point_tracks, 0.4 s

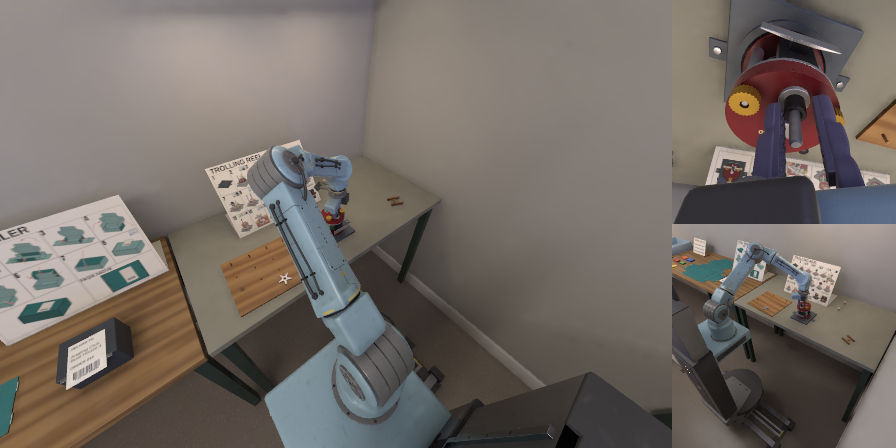R 4 -49 896, 0 71 70, -38 65 -66, 21. Base. Camera 1512, 0 -71 -70
0: (336.3, 186.1, 0.812)
1: (338.0, 207.8, 0.910)
2: (334.2, 214.0, 0.883)
base: (0.000, 0.000, 0.000)

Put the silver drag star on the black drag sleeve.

0: (336.6, 177.7, 0.789)
1: (338.3, 201.0, 0.886)
2: (334.4, 207.1, 0.860)
